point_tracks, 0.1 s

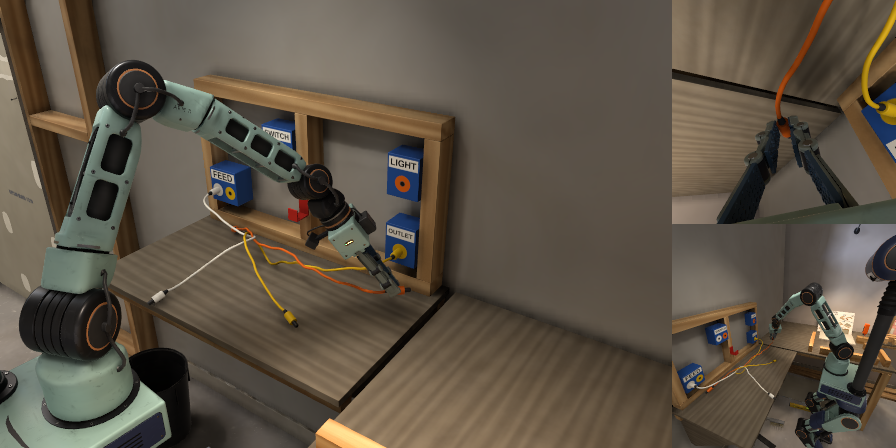R 112 124 1201, 58 72 38, -1 -45 89, 16. Camera 776, -1 -89 -45
0: (356.5, 241.5, 1.156)
1: (390.0, 287.6, 1.185)
2: (388.4, 278.1, 1.217)

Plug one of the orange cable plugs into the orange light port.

0: (358.8, 242.2, 1.154)
1: (392.0, 286.4, 1.189)
2: (391.1, 281.2, 1.207)
